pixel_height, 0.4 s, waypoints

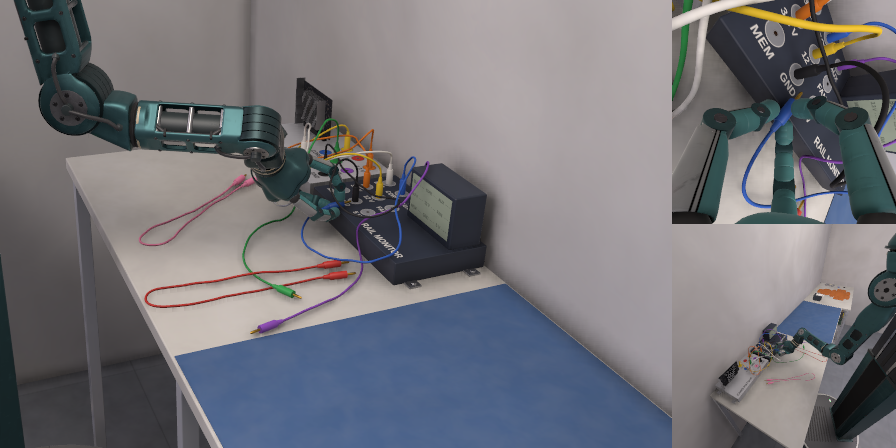R 31 629 1321, 71 61 35, 66 -40 -64, 13, tips 0 -14 153, 15 9 152, -12 7 153. Base. Camera 677, 3 45 89, 100 -6 0

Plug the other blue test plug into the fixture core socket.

R330203048500500500487t500515492i482489490m519489488 B500500500
